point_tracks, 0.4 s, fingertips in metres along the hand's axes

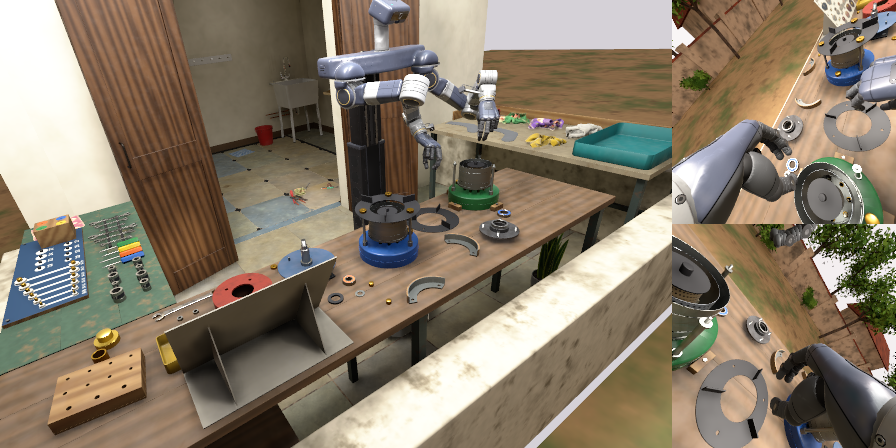R 402 -245 1596, -3 98 18, 58 17 -80, 28, tips 15 25 124, 24 66 125, 6 70 125, -10 40 66, -21 39 59. L 602 -366 1567, 3 86 52, 11 -51 85, 27, tips 15 -25 124, 24 -67 125, 6 -68 125, -10 -40 66, -22 -39 60. Base. Camera 782, -9 -88 -47
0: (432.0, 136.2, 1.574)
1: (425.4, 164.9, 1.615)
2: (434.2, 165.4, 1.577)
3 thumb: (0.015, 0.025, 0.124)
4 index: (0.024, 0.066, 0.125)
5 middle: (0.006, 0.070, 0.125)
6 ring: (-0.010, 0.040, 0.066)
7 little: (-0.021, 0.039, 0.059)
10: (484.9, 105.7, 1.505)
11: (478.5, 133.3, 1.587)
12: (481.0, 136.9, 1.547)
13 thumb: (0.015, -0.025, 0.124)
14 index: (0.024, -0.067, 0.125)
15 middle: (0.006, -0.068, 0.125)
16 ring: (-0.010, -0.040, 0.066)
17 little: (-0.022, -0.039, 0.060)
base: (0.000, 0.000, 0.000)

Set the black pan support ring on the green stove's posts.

0: (420.0, 158.9, 1.539)
1: (418.2, 185.3, 1.605)
2: (422.2, 187.9, 1.573)
3 thumb: (0.016, 0.034, 0.122)
4 index: (0.023, 0.062, 0.124)
5 middle: (0.006, 0.064, 0.123)
6 ring: (-0.010, 0.040, 0.065)
7 little: (-0.021, 0.039, 0.058)
10: (473.9, 116.0, 1.450)
11: (468.7, 144.1, 1.529)
12: (467.9, 147.4, 1.499)
13 thumb: (0.015, -0.030, 0.124)
14 index: (0.024, -0.065, 0.125)
15 middle: (0.006, -0.066, 0.125)
16 ring: (-0.010, -0.040, 0.065)
17 little: (-0.021, -0.039, 0.060)
